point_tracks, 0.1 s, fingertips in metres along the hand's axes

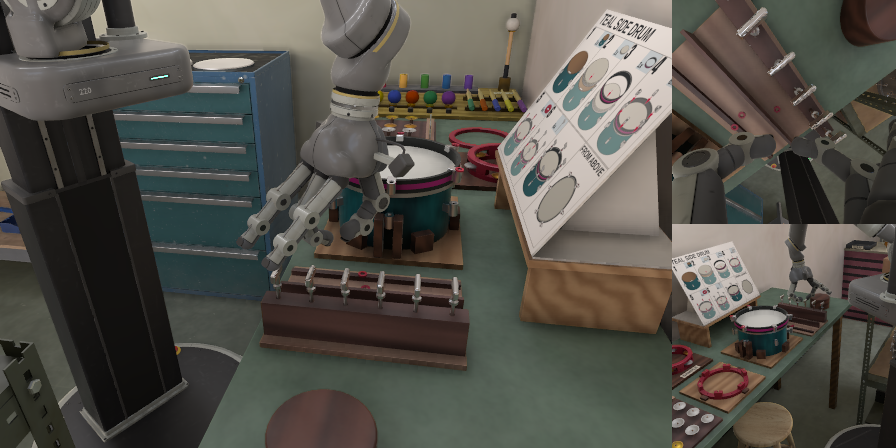R 0 22 687, -12 91 40, -77 17 -62, 17, tips 0 -22 158, 30 124 157, 0 19 160, -30 124 157. Base. Camera 468, -2 -88 -47
0: (346.4, 156.1, 0.639)
1: (345.0, 236.3, 0.699)
2: (324.6, 241.3, 0.676)
3 thumb: (0.000, -0.022, 0.158)
4 index: (0.030, 0.124, 0.157)
5 middle: (0.000, 0.019, 0.160)
6 ring: (-0.030, 0.124, 0.157)
base: (0.000, 0.000, 0.000)

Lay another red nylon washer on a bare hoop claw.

0: (339.5, 165.4, 0.645)
1: (344.5, 245.5, 0.701)
2: (319.4, 247.6, 0.689)
3 thumb: (0.000, -0.021, 0.158)
4 index: (0.030, 0.124, 0.158)
